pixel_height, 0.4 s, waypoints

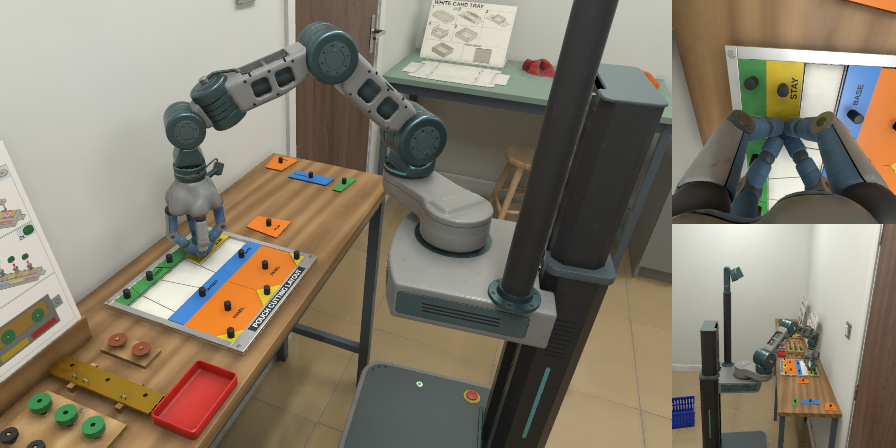R -259 605 878, 0 100 0, 43 0 -90, 6, tips 0 -13 156, 12 0 157, 0 12 157, -13 0 157. Base. Camera 634, 2 53 85, 100 -3 0

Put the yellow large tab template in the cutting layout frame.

R198244030500500500507t500496500i504500500m500504500r496500500 B500500500
